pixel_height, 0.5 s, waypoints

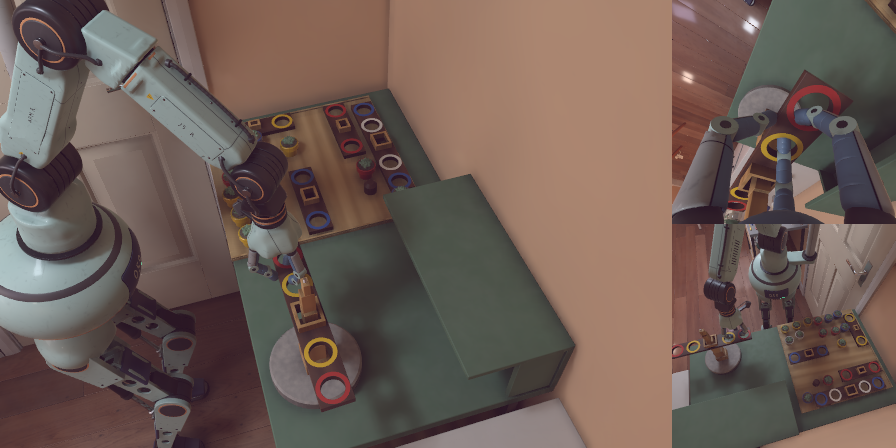R -134 948 695, 5 100 -3, 96 -4 29, 24, tips 0 -17 145, 18 10 145, -19 11 146. Base. Camera 1130, -3 76 65, 100 4 0

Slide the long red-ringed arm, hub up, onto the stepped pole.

R285275165500501500485t500519490i462485472m539486471
